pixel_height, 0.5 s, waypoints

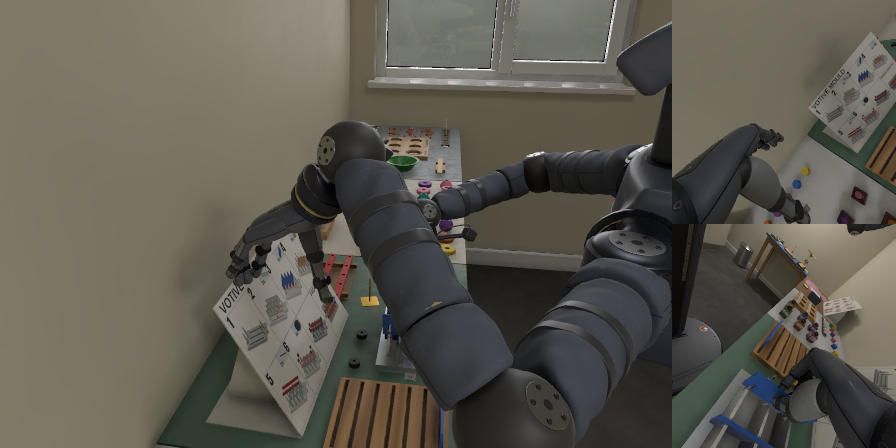R 174 699 1062, -7 100 -7, -14 -8 -99, 0, tips 16 37 124, 16 54 126, 6 44 69, -10 41 62, -21 39 56. L -66 386 671, 0 100 0, 85 0 -52, 96, tips 15 12 123, 21 -106 124, 4 -106 125, -13 -107 122, -28 -104 102. Base. Camera 813, 0 41 91, 100 1 0

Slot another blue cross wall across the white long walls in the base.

R418325094500500499500t500504499i501497499m500500501r500500500l500500500 L287282426
